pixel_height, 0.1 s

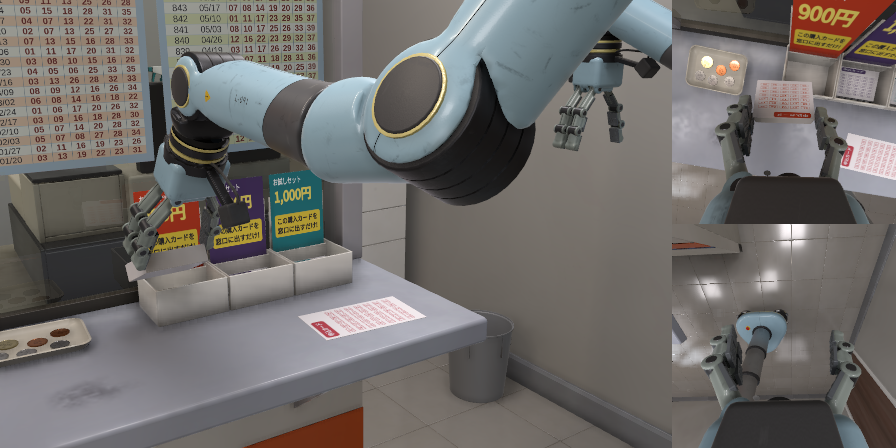R 427 191 1151, 0 100 0, 85 0 53, 104. L -203 254 803, -33 87 36, 78 4 63, 76. Camera 370, 0 27 96, 100 1 0

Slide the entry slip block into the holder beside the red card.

R591145179500500500500 L183237116493508493490
